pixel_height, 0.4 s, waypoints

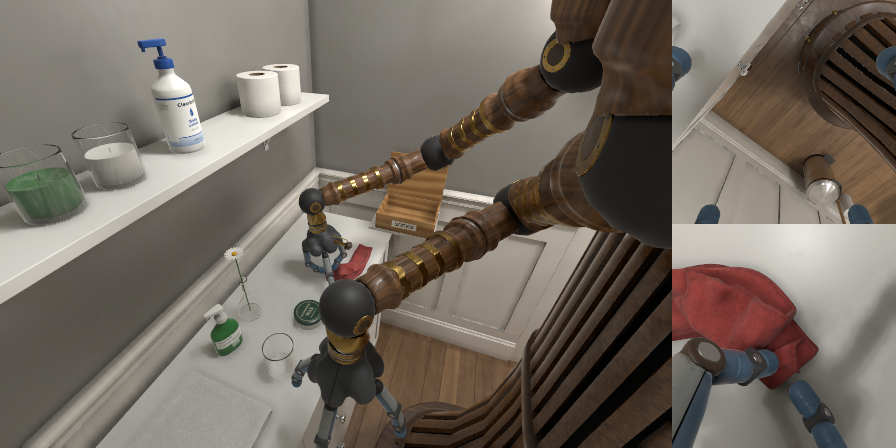R -34 772 826, 15 99 3, -97 15 -19, 21, tips 0 -20 176, 141 0 162, 0 20 176, -142 0 161. L 13 646 305, 0 100 0, 42 0 91, 195, tips 0 110 179, 110 0 179, 0 -110 179, -110 0 179. Base. Camera 789, 0 58 82, 100 1 0

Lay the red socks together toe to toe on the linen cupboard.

R327270005500500500503t500499501i503500497m500501502r498500498 L344403143500500500500 B500500500
